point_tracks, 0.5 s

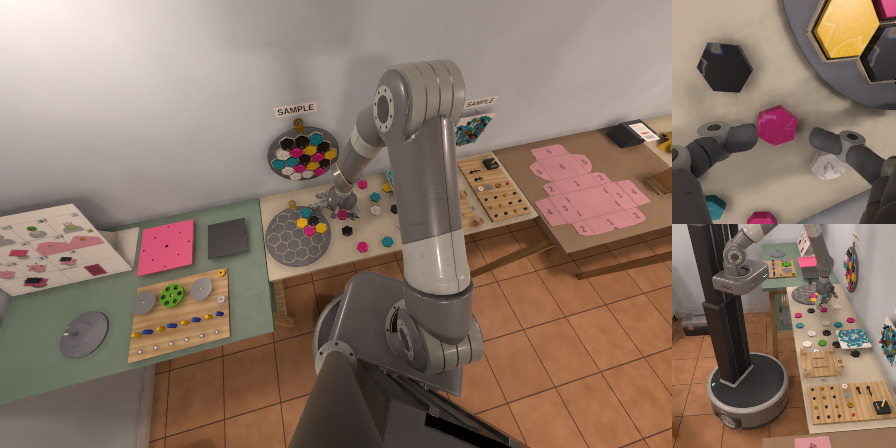R 19 -47 962, -4 42 91, -91 -40 14, 47, tips 0 -36 158, 30 124 158, 0 34 160, -30 120 161. Base. Head 19 64. Camera 878, 0 -43 -90
0: (341.4, 197.5, 0.853)
1: (346.6, 215.1, 0.957)
2: (332.4, 209.0, 0.966)
3: (0.000, -0.036, 0.158)
4: (0.030, 0.124, 0.158)
5: (0.000, 0.034, 0.160)
6: (-0.030, 0.120, 0.161)
base: (0.000, 0.000, 0.000)
head: (0.327, 1.121)

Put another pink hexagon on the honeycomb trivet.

0: (343.3, 198.1, 0.864)
1: (348.0, 215.9, 0.967)
2: (334.7, 208.5, 0.980)
4: (0.030, 0.125, 0.157)
6: (-0.030, 0.122, 0.159)
head: (0.325, 1.120)
